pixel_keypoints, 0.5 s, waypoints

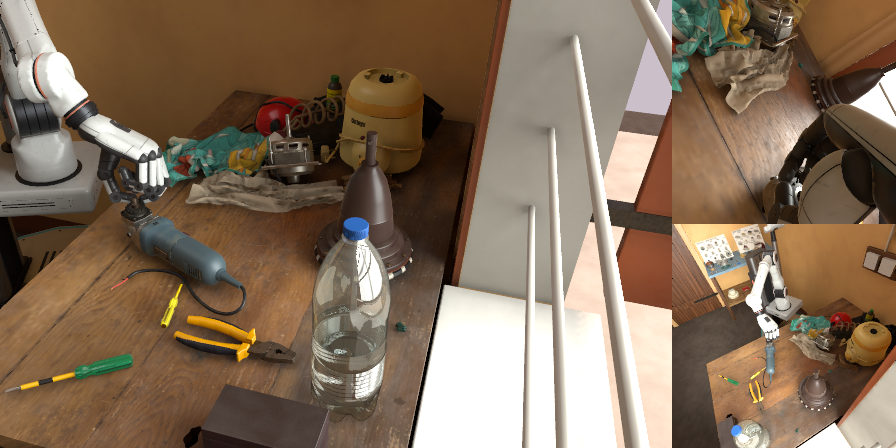R -399 -36 1251, 0 95 32, 99 -4 13, 0, tips 24 55 154, 26 77 157, 9 62 104, -14 57 92, -30 56 83. Base. Camera 1511, 3 -83 -56

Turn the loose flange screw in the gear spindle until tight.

R303384500298470502306472497t501506498i501495498m500500491r500501492l500502493 B500500500
